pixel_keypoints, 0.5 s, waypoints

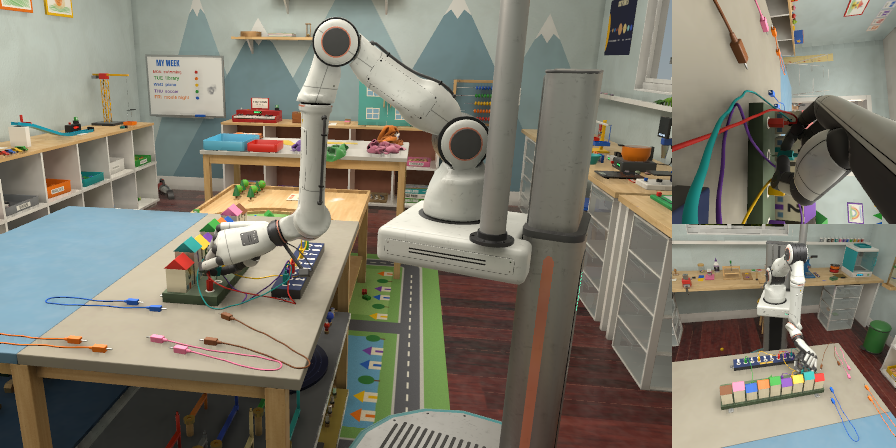R -306 123 1449, -57 45 69, -78 -3 -63, 0, tips 24 51 154, 26 80 157, 9 64 89, -15 61 79, -31 59 72. Base. Camera 1338, 2 -96 -28

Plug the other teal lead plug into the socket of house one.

R402542500384571501377573501t501506498i501494497m500500500r501500500l501499500 B500500500
